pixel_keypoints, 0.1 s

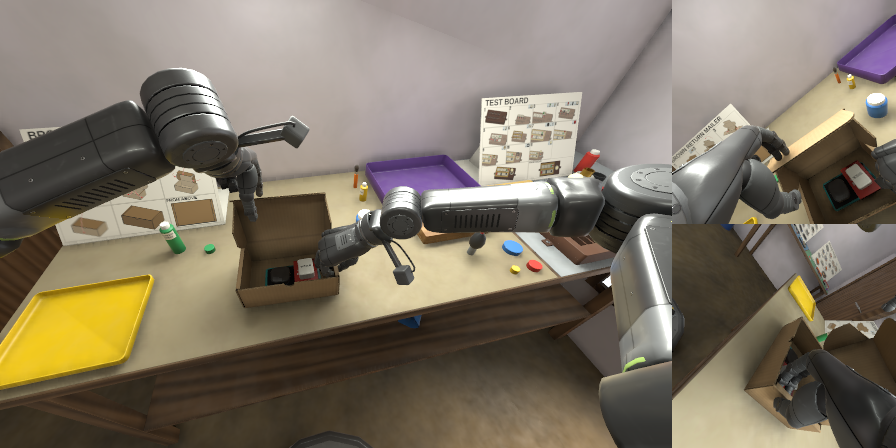R -2 102 582, -7 50 86, -98 11 -14, 4, tips 15 37 124, 25 56 125, 7 56 124, -10 43 56, -22 42 51. L -151 -40 466, -2 70 71, 18 70 -69, 51, tips 15 -14 124, 24 -80 125, 6 -80 125, -9 -40 66, -21 -39 59. Base. Camera 541, 2 -73 -69

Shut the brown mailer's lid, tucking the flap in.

R503533501502565500494566501t504531485i497486494m498486492r500500500l500500500 L400364510415479498418440508t500502500i500499500m501499500r500500500l500500500 B500500500
